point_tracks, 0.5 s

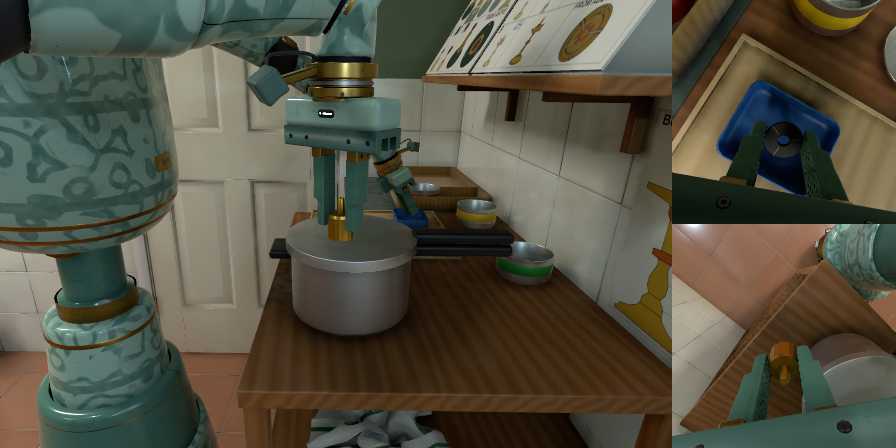R 4 -9 445, -1 95 32, -81 -19 55, 26. L 189 -40 1070, 45 80 40, 28 30 -91, 33. Base. Camera 1207, 1 -94 -33
0: (340.0, 96.9, 0.406)
1: (357.0, 218.4, 0.432)
2: (322.0, 210.6, 0.457)
10: (390.2, 167.5, 1.022)
11: (413.5, 210.1, 1.046)
12: (404.3, 204.7, 1.094)
base: (0.000, 0.000, 0.000)

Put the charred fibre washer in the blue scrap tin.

0: (340.1, 96.6, 0.406)
1: (346.8, 215.9, 0.439)
2: (331.5, 212.5, 0.450)
10: (389.7, 174.3, 1.026)
11: (414.2, 217.2, 1.044)
12: (402.8, 210.1, 1.105)
